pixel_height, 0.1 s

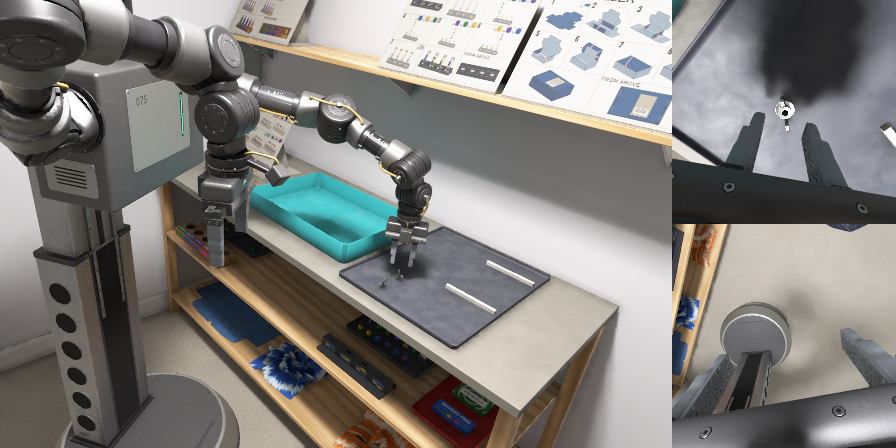R -141 385 687, 0 100 0, -13 0 -99, 110. L 245 667 1153, 0 100 0, 97 0 -23, 39. Base. Camera 733, 4 44 90, 100 -9 0

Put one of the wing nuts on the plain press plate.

R229240348 L400265047500499500491 B500500500
